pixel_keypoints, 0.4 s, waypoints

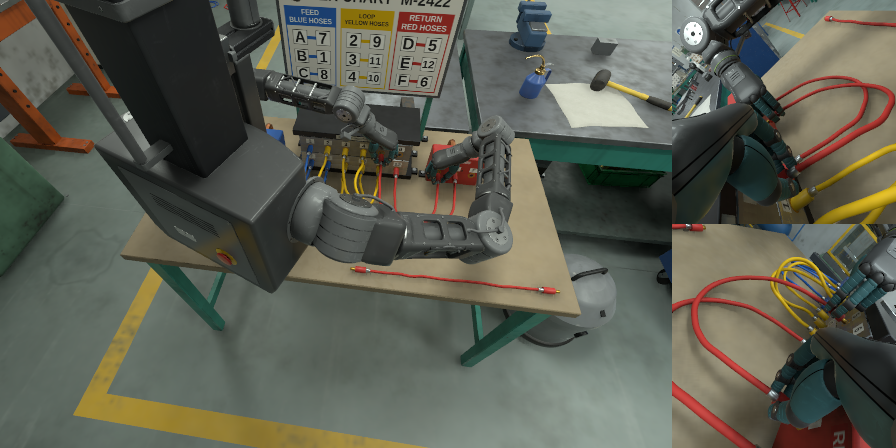R 330 -145 1052, -1 48 88, -100 -4 1, 11, tips 16 31 126, 24 56 126, 6 57 126, -10 44 56. L 144 -198 1018, 5 48 87, -98 -13 12, 11, tips 14 -31 125, 23 -56 126, 6 -58 126, -10 -43 56. Base. Camera 1652, 0 -58 -82

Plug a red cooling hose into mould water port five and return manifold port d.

R612395500604428504597428504t500518495i498491497m500491496r500500500 L548362501542400504547401506t502482495i499507497m499510496r500500500 B500500500
